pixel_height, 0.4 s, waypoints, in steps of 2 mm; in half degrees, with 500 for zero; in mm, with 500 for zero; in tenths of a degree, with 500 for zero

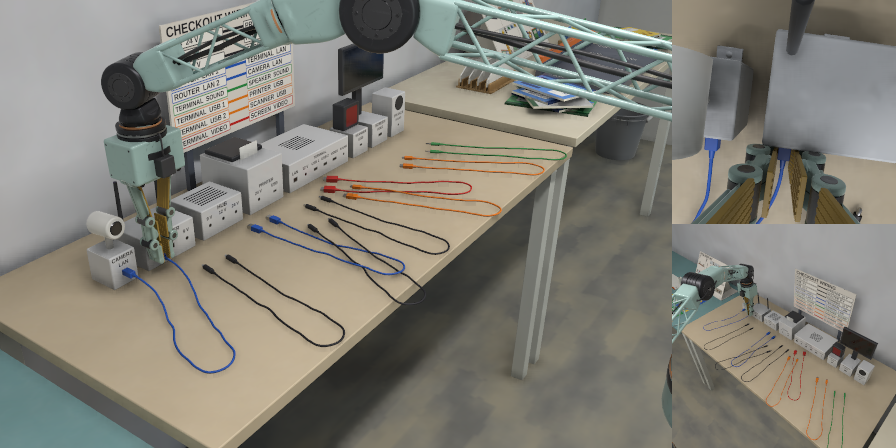R -351 717 1255, 2 100 -1, 59 0 81, 12. Base. Camera 1567, 0 47 88, 100 1 0

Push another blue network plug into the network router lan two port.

R160248424502500503510 B500500499
